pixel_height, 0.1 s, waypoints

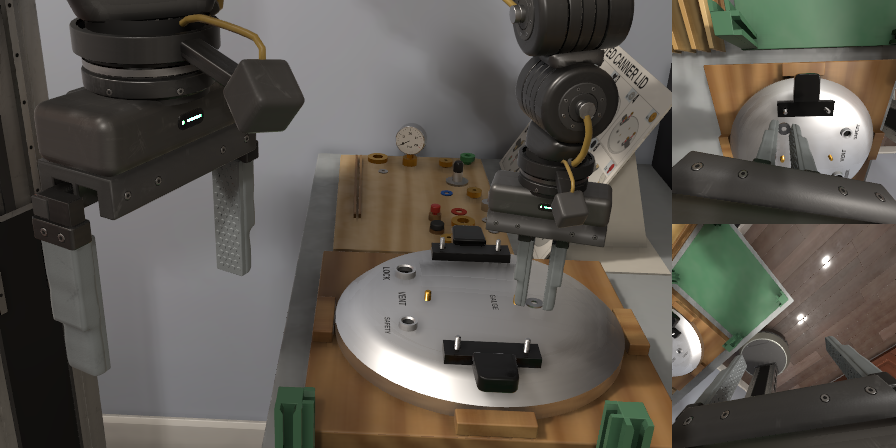R -89 232 393, 0 100 0, -50 0 -86, 110. L 210 417 719, -1 100 0, -95 -1 30, 17. Base. Camera 567, 1 43 90, 100 -2 0

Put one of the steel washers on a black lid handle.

R166293336 L535304141500500499491 B500500500
